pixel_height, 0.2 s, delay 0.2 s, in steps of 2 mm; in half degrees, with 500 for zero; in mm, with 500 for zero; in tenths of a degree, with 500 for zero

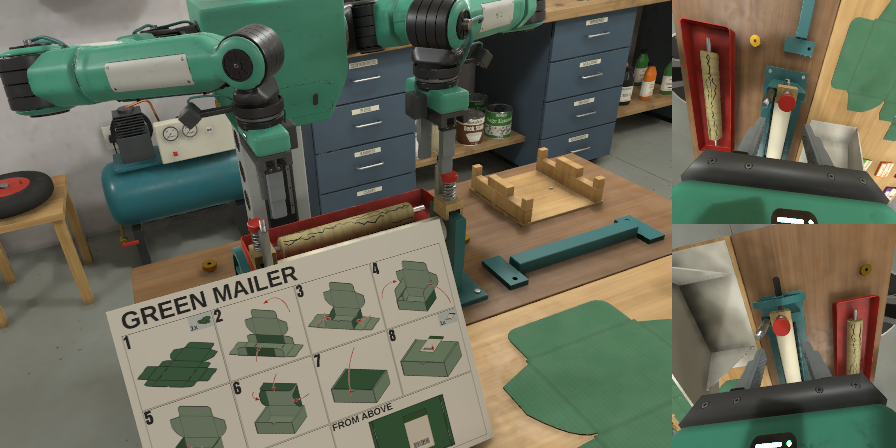R -122 378 718, 0 100 0, -37 0 93, 54. L 131 374 817, 0 100 0, 37 0 -93, 54. Base. Camera 1420, -4 51 86, 100 8 0

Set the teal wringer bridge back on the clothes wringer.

R240172546500500500500 L460125546500500500500 B500500500
